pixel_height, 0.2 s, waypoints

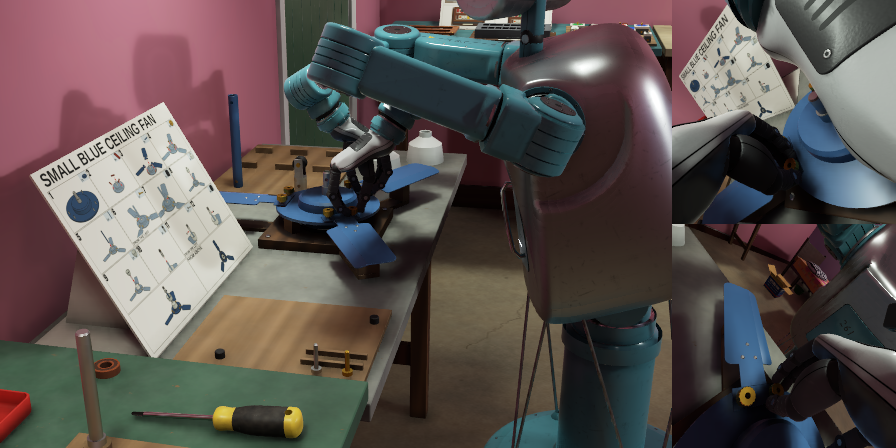R 48 538 1609, 0 100 0, 100 0 3, 15, tips 15 30 125, 24 61 125, 7 61 126. L 20 539 1492, 0 100 0, 94 0 34, 13, tips 16 -32 125, 24 -61 126, 6 -61 126. Base. Camera 616, -1 36 93, 100 2 0

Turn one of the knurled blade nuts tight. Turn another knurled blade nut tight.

R365184078500510500485t502524492i499492497m499491495 L352205077500509500487t501482493i499507497m499507496 B500500500
